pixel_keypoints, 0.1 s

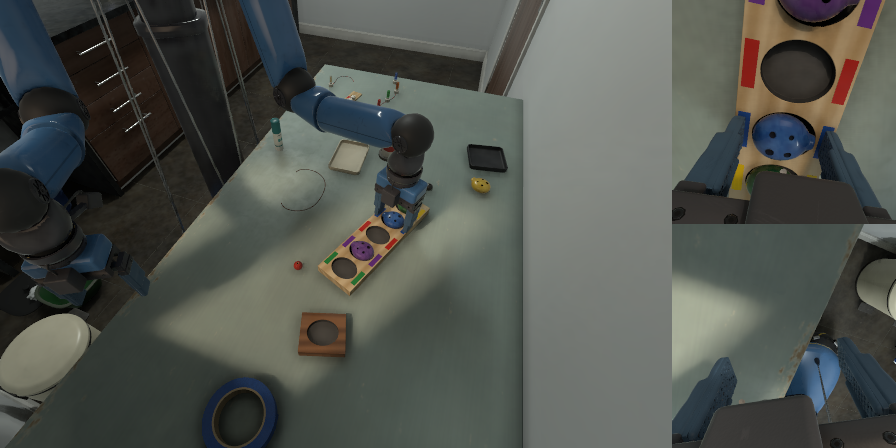R -382 113 540, -1 62 78, -99 13 -11, 94. L 134 -17 738, 0 62 78, -75 -52 41, 69. Base. Camera 598, 0 -62 -78

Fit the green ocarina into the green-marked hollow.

R229539500 L565429496 B500500500
